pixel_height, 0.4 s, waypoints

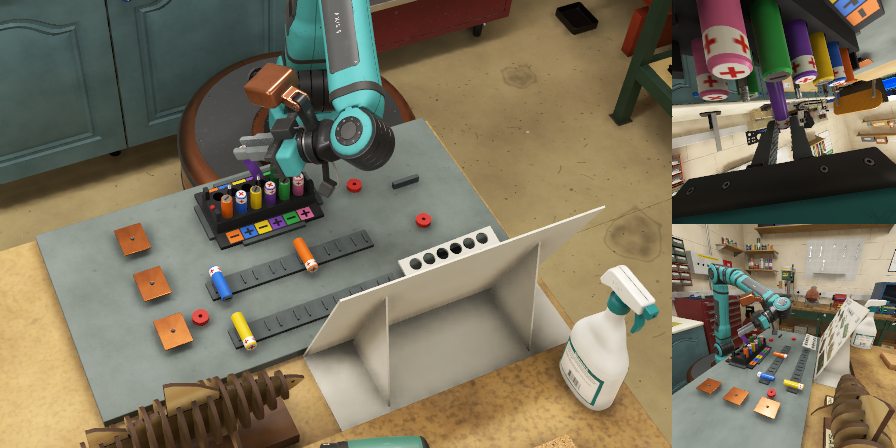R -92 1283 1228, -85 44 30, -34 0 -94, 18. Base. Camera 1411, 4 77 64, 100 -5 0

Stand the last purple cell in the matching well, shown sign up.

R245151117500500500497 B500500500
